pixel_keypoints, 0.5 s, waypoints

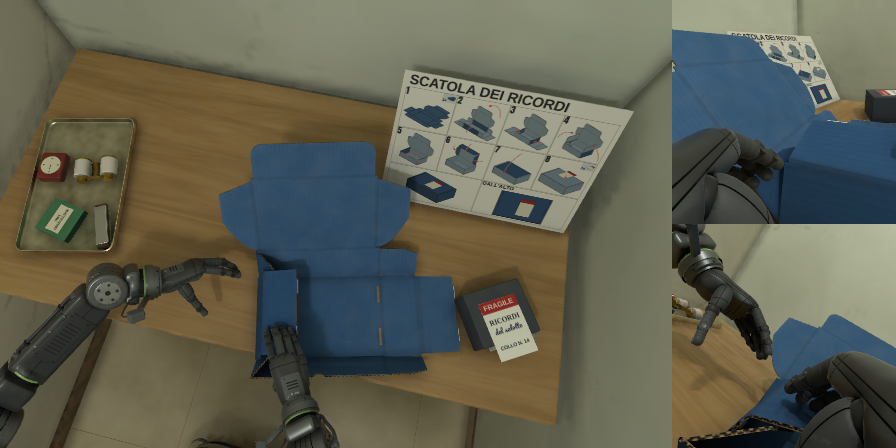R -118 252 877, -31 -15 94, -16 -97 -21, 81, tips 13 -11 103, 18 89 104, 3 90 105, -11 91 102, -24 88 86. L -230 136 910, 62 54 57, -65 76 -1, 81, tips 13 10 103, 18 -89 104, 3 -90 106, -11 -90 103, -24 -88 86. Base. Camera 1769, -1 -33 -94

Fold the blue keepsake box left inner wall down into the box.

R451740502442731502433659502t500500500i500499500r499497501l501500500 L334536542369619500398556533t500500500i500500500m500500499l500500500
